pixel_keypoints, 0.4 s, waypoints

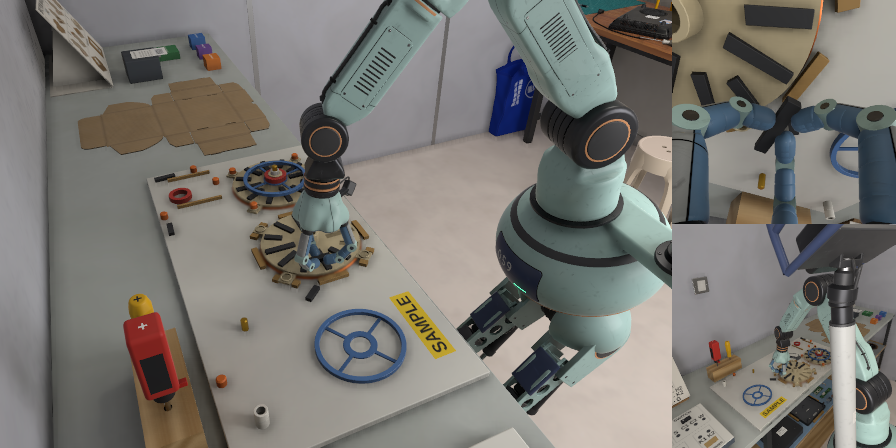R -30 69 944, -4 84 54, 46 50 -74, 15, tips 0 -17 132, 12 8 131, -12 8 132. Base. Camera 678, 0 -80 -60

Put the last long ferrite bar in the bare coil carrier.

R505425585499503572504512584t500503498i499498499m502498499 B500500500
